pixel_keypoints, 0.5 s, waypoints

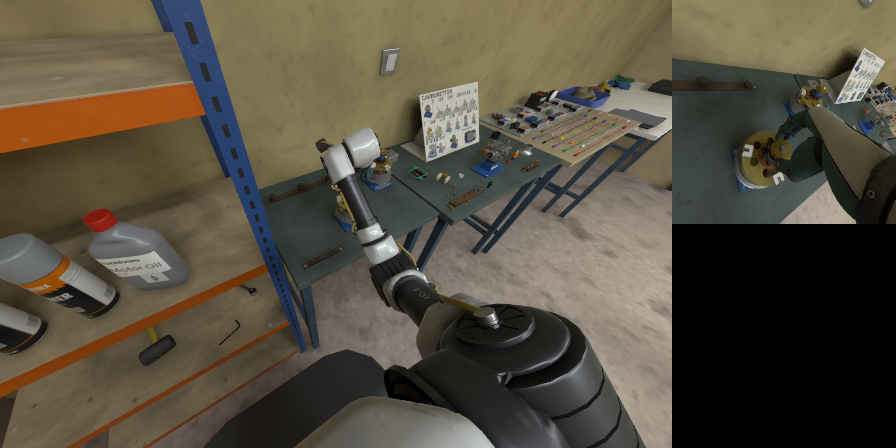R 54 -124 732, -9 67 74, 24 -71 66, 24, tips 10 27 124, 26 64 125, 9 68 125, -10 43 56, -22 42 51. Base. Head -31 46. Camera 611, 1 -68 -73

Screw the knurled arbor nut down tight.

R520393499514444512517439489t519540481i495480492m496477489r500499500l500500500 B500500500
